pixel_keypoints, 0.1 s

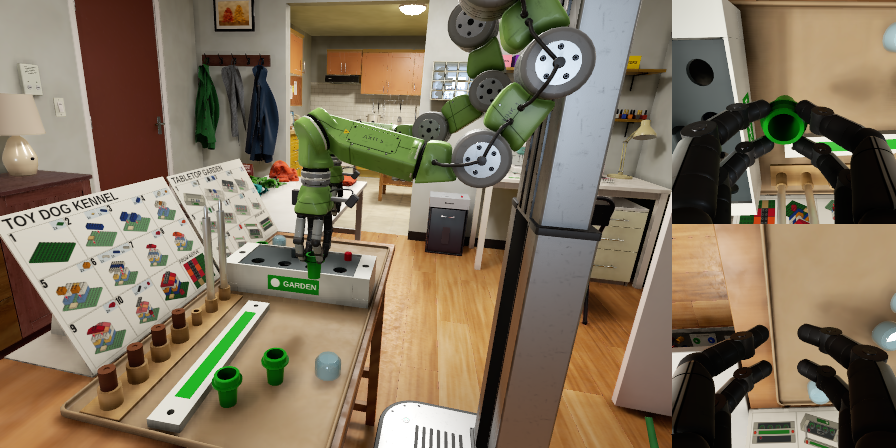R -17 -47 1284, -4 96 29, -25 27 -93, 24, tips 18 -20 146, 18 20 147, -18 20 147, -18 -20 146. L -48 63 830, -4 96 28, -25 26 -93, 21, tips 19 17 146, 18 -20 147, -18 -17 146, -18 17 146. Base. Camera 453, 3 -96 -29

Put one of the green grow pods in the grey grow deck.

R495424500496475503492481496t500501500i500500500m500500500r500500500 L493452552490533560493528542t499490496i500518493m500514494r500483493 B500500500
